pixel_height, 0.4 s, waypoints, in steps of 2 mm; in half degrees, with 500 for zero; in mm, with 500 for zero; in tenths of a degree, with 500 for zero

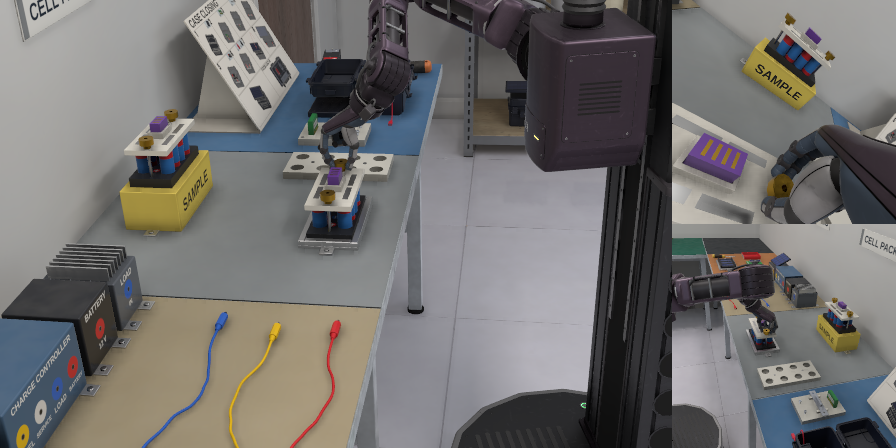R -29 685 1557, 0 100 -2, -90 1 43, 21, tips 14 22 105, 20 53 105, 5 58 106, -8 35 52, -18 33 47. Base. Camera 1562, -3 46 89, 100 5 0

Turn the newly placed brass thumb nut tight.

R340161439502516500486t500505499i500498499m500496499r500500501l500500501 B500500500
